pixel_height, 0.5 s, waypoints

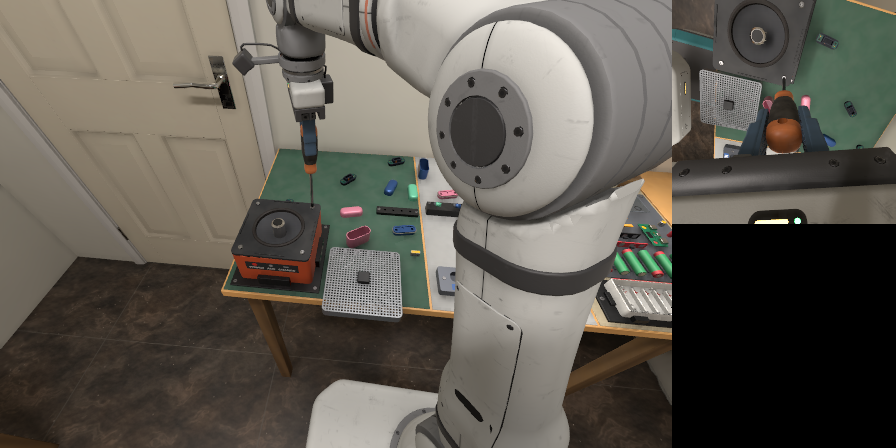R -51 314 486, 0 100 0, -21 0 98, 31. Base. Head 8 48. Camera 580, 0 74 67, 100 0 0

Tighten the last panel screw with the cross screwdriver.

R307138272500488500491 B500500500
